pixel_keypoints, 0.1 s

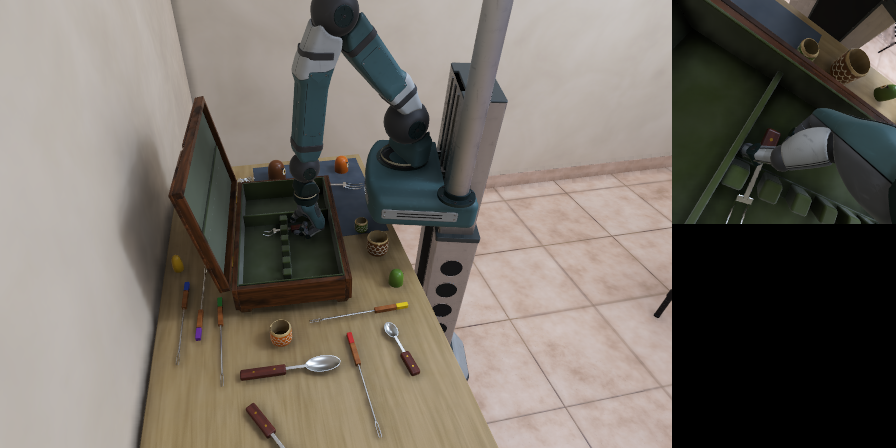R -111 30 1241, -61 59 54, 79 52 33, 1, tips 61 26 118, 20 43 117, 5 40 64. Base. Camera 842, 0 -78 -63

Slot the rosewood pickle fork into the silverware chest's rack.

R485476501458512502462515500t508507495i500500500m500500500
